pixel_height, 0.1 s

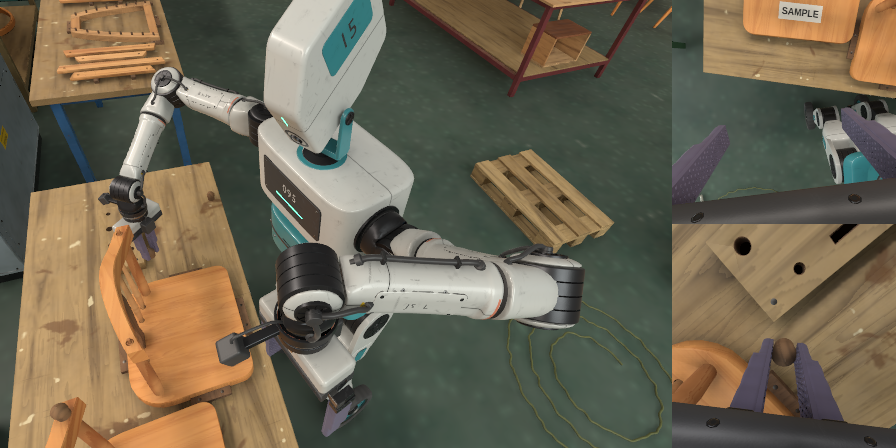R -465 1029 768, 0 100 0, 43 0 90, 25. L 5 592 224, 0 100 0, -62 0 78, 128. Base. Camera 1111, 7 74 67, 100 -9 0

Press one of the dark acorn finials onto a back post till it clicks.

R145241132501511500476 L300383519
